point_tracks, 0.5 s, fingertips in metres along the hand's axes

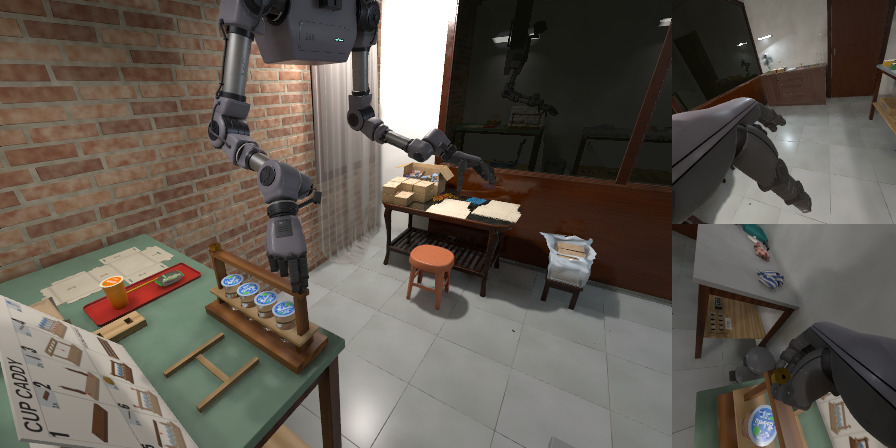R -78 120 647, 5 92 40, 21 38 -90, 21, tips 15 29 124, 22 64 125, 5 66 125, -12 43 56, -28 40 51. L 500 -141 1091, 20 98 -7, -96 21 16, 96, tips 15 12 123, 26 -105 124, 5 -106 125, -16 -106 122, -40 -102 103. Base. Camera 1380, -3 -91 -40
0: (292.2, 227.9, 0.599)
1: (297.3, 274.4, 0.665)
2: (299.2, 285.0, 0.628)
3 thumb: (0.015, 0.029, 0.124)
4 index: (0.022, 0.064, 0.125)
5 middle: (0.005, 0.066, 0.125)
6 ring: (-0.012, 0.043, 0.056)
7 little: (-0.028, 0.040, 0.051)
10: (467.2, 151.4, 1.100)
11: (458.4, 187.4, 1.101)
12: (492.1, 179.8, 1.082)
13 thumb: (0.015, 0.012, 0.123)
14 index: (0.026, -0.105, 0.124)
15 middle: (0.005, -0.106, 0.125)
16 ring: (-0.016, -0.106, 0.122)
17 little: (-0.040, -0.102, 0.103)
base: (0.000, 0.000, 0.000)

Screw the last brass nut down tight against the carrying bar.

0: (291.8, 228.4, 0.597)
1: (302.7, 278.0, 0.651)
2: (292.2, 283.0, 0.636)
3 thumb: (0.017, 0.047, 0.118)
4 index: (0.021, 0.056, 0.122)
5 middle: (0.005, 0.056, 0.121)
6 ring: (-0.012, 0.042, 0.056)
7 little: (-0.027, 0.039, 0.052)
10: (467.2, 151.4, 1.100)
11: (458.3, 187.4, 1.101)
12: (492.1, 179.8, 1.082)
